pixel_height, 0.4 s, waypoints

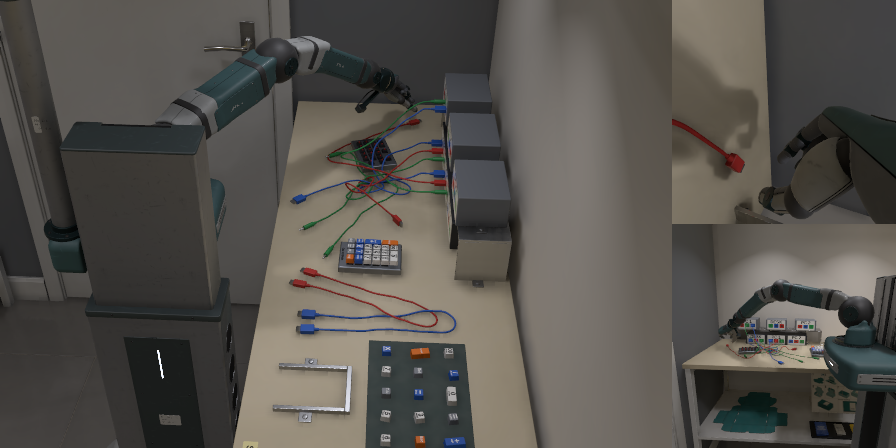R 211 1117 2041, 73 68 5, -7 1 100, 20, tips 15 23 124, 15 71 126, 6 44 74. Base. Camera 1184, 0 60 80, 100 0 0

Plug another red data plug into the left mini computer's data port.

R410120011500500500501t500500500i500500500m500500499 B500500500
